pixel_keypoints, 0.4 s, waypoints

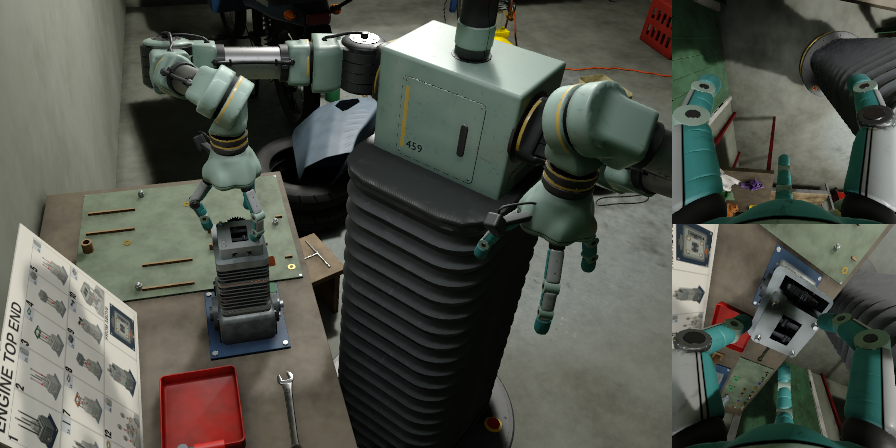R -173 -8 1123, -3 77 63, 97 -12 19, 83, tips 0 -49 146, 44 25 147, -43 25 147. L 265 70 851, -3 77 64, -78 -42 47, 142, tips 0 82 147, 71 -41 147, -71 -41 147. Base. Camera 971, 3 -77 -63

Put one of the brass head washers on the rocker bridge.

R347392523337482522373471521t500520486i482489486m518489486 L722471500645538500758622500 B500500500
